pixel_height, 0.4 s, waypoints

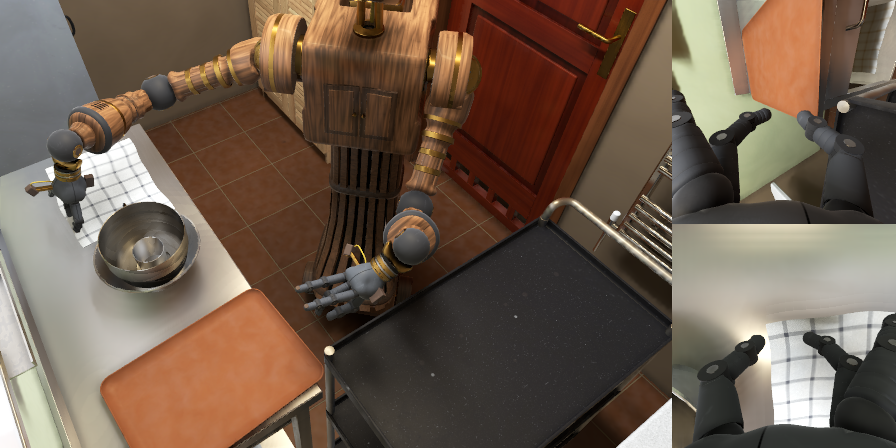R -685 1100 920, -23 96 -15, -57 0 82, 44, tips 0 -32 145, 23 103 129, 0 30 147, -23 103 129. L -18 1038 607, -75 57 -33, 52 82 23, 29, tips 0 25 145, 23 -103 129, 0 -23 146, -23 -103 129. Camera 1180, 0 77 64, 100 0 0

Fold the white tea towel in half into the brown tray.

R077225051500500500501t500500500i500500500m500500500r500500500 L326311142500500500501t500500500i500500500m500500500r500500500
